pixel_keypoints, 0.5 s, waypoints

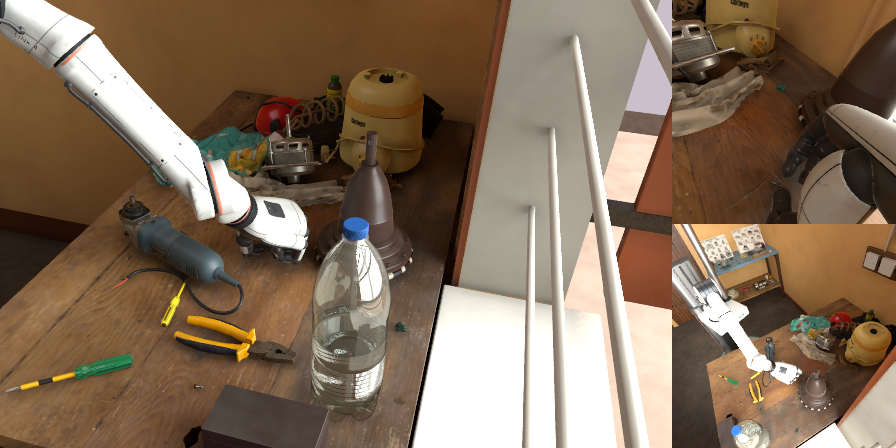R -133 55 1244, -18 59 78, 91 -20 36, 5, tips 24 47 154, 25 87 157, 9 61 105, -14 57 94, -30 56 85. Base. Camera 1511, 3 -83 -56

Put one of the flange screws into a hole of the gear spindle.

R440487501429542502437539500t500500500i500500499m500500499l500500500 B500500500
